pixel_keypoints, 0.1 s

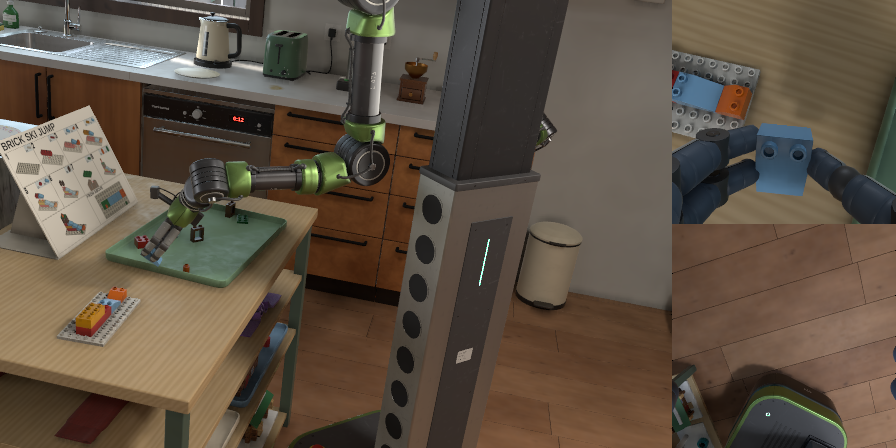R 523 -100 2305, -9 90 44, 92 25 -32, 126, tips 0 -75 146, 12 74 147, -12 74 147. L -404 56 1625, -63 75 22, -4 -31 95, 25, tips 0 21 144, 12 -22 147, -12 -22 146. Base. Camera 814, 12 -92 -38

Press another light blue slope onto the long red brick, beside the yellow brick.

R672398500 L333480478303541471306552483t500480492i500520492m500519493 B500500500
